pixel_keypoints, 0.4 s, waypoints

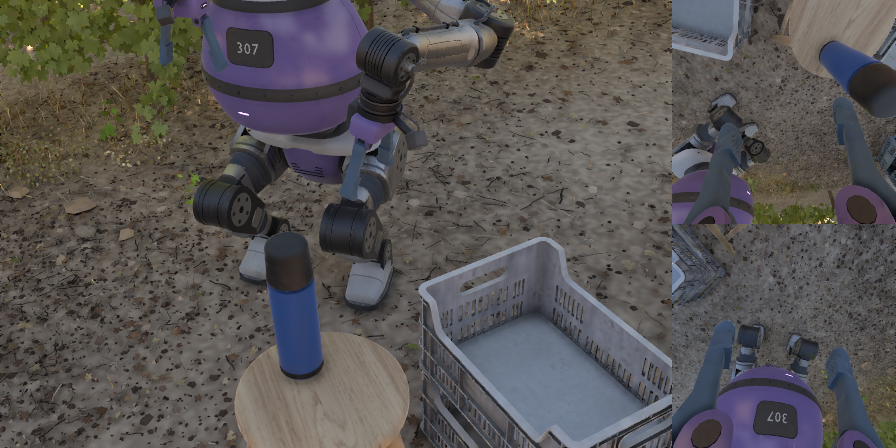R -256 -292 1375, 7 81 58, -91 -18 37, 100. L 51 -80 1228, -11 75 65, -54 51 -67, 100. Camera 1414, -7 -81 -58

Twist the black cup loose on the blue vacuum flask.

R345157500 L486313477457435486522399460
